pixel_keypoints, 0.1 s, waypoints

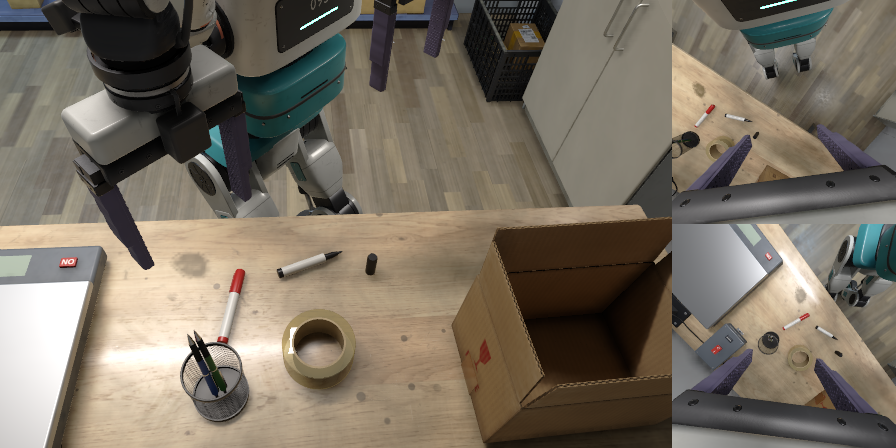R -147 -5 507, -4 61 79, 69 -56 46, 113. L 106 -241 735, -4 63 77, 69 -54 48, 120. Camera 748, 4 -60 -80

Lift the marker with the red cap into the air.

R339399595323545605400489550 L568165515578277486529300514
